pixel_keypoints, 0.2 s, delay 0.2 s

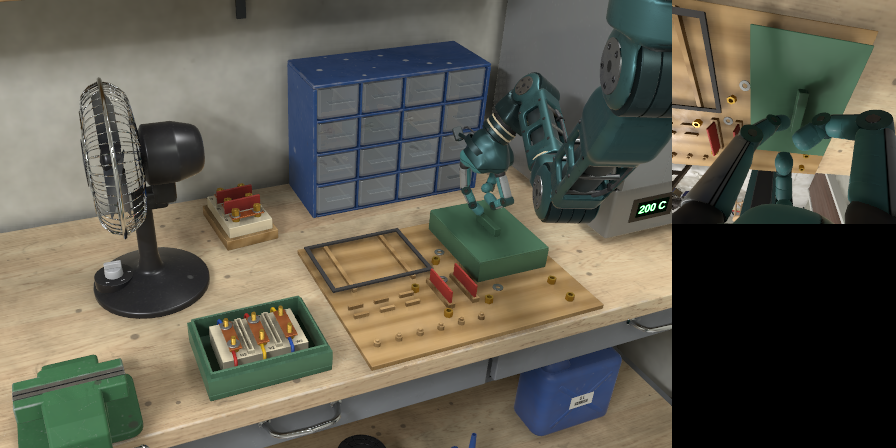R 279 -32 1439, -2 85 53, 100 2 0, 10, tips 0 0 153, 17 10 112, -17 10 113. Base. Camera 833, 2 -85 -53

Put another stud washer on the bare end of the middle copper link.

R650404506634485506651486506i500500500m500500500 B500500500
